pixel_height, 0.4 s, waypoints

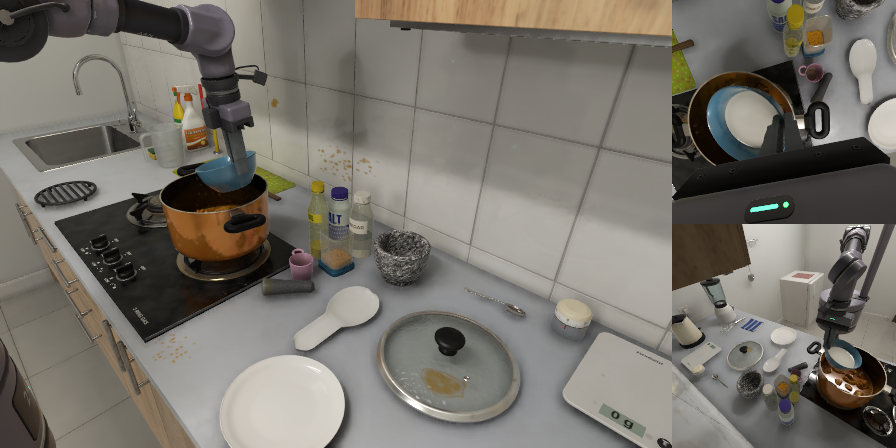R -205 327 817, 8 99 8, 67 1 -74, 6. Camera 588, 0 50 87, 100 0 0

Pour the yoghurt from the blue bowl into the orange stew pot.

R240162271489499477494
